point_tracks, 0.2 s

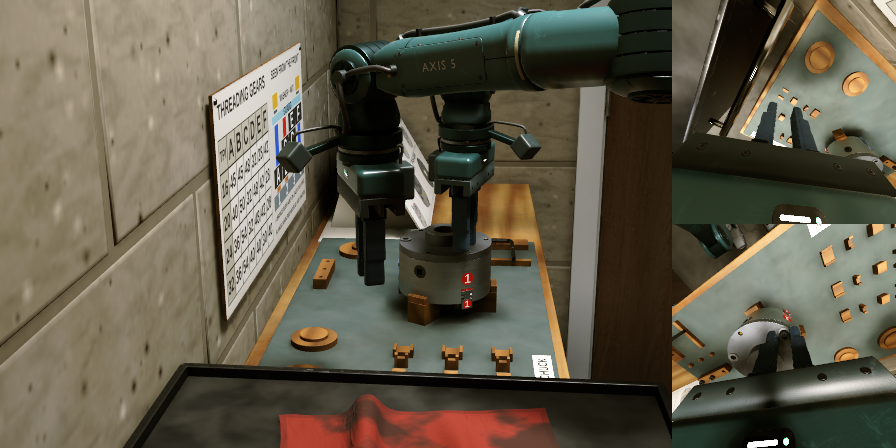R 168 19 1198, 3 95 30, -42 29 -86, 18. L 37 48 982, 3 96 29, -20 -28 94, 21. Base. Camera 505, -3 -95 -30
0: (464.7, 147.7, 1.162)
1: (467.8, 233.2, 1.214)
2: (459.1, 242.1, 1.181)
10: (367.9, 158.3, 0.947)
11: (365.4, 261.7, 1.001)
12: (374.4, 274.2, 0.963)
base: (0.000, 0.000, 0.000)

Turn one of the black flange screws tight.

0: (465.2, 147.7, 1.161)
1: (460.2, 233.0, 1.216)
2: (466.9, 242.3, 1.180)
10: (368.0, 158.1, 0.947)
11: (365.5, 261.6, 1.001)
12: (374.5, 274.1, 0.963)
